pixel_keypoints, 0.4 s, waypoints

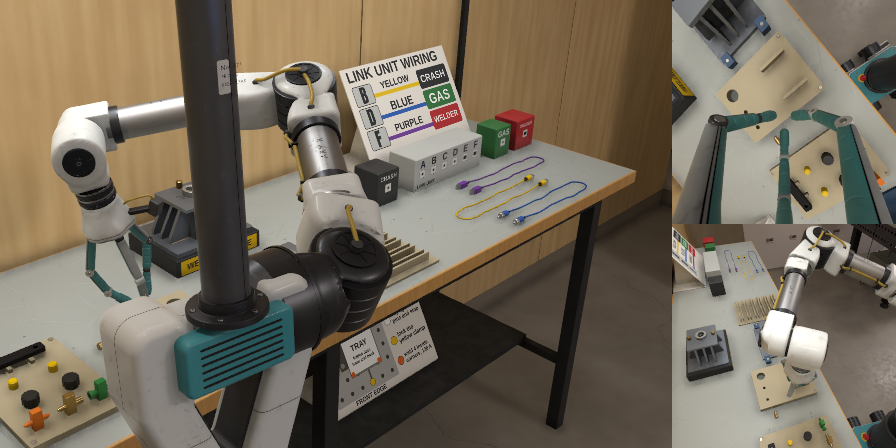R -332 124 1440, 18 80 58, -42 59 -69, 25, tips 0 -20 199, 16 10 199, -16 10 199. Base. Camera 868, 2 -90 -44

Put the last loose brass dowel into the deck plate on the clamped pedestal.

R216597517274619522258656538t500500500i500500500m500500500 B500500500
